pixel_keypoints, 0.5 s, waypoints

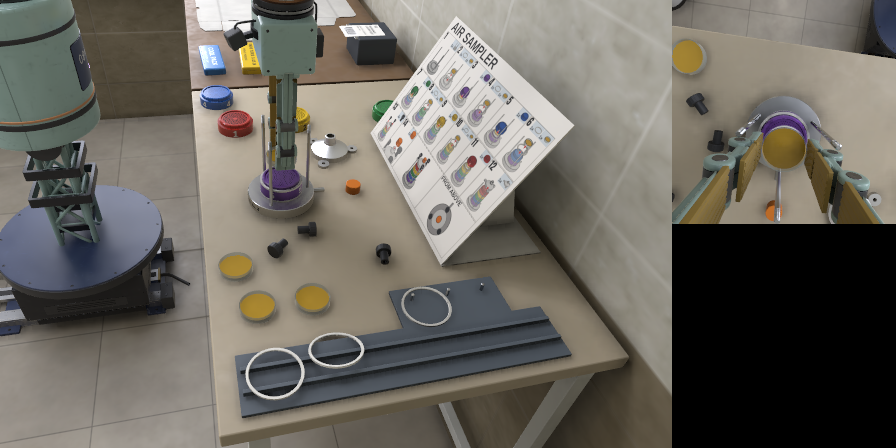R -95 -137 920, -8 74 67, -24 -66 71, 54. Base. Camera 632, 7 -75 -66

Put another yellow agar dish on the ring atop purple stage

R445314524448420524442388519 B500500500
